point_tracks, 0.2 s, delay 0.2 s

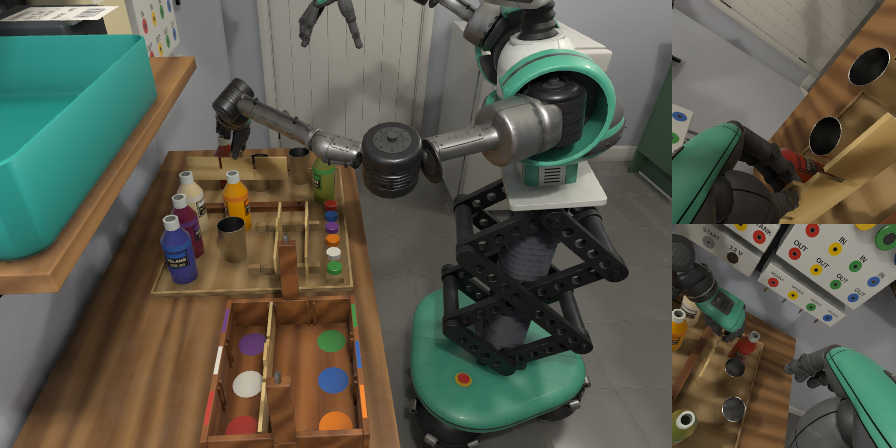R -10 -392 1008, 1 81 58, -99 -9 14, 96, tips 15 -12 123, 21 106 124, 4 106 125, -13 107 122, -28 104 102. L -230 -165 1080, -27 70 67, 1 69 -72, 0, tips 15 -42 124, 24 -55 125, 7 -55 125, -10 -40 58, -21 -41 52. Base. Camera 641, 0 -81 -58
0: (329.9, -21.5, 0.938)
1: (357.4, 41.9, 1.000)
2: (304.2, 39.8, 1.016)
3: (0.015, -0.012, 0.123)
4: (0.021, 0.106, 0.124)
5: (0.004, 0.106, 0.125)
6: (-0.013, 0.107, 0.122)
7: (-0.028, 0.104, 0.102)
10: (242.4, 106.7, 1.000)
11: (234.7, 154.1, 1.073)
12: (236.0, 149.0, 1.087)
13: (0.015, -0.042, 0.124)
14: (0.024, -0.055, 0.125)
15: (0.007, -0.055, 0.125)
16: (-0.010, -0.040, 0.058)
17: (-0.021, -0.041, 0.052)
base: (0.000, 0.000, 0.000)

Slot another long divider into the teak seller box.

0: (330.0, -21.5, 0.937)
1: (357.5, 41.9, 0.999)
2: (304.4, 39.8, 1.015)
10: (256.8, 78.5, 0.920)
11: (247.0, 132.3, 0.991)
12: (247.4, 127.1, 1.005)
13: (0.023, -0.087, 0.092)
14: (0.018, -0.030, 0.112)
15: (0.005, -0.032, 0.110)
16: (-0.010, -0.043, 0.056)
17: (-0.021, -0.042, 0.051)
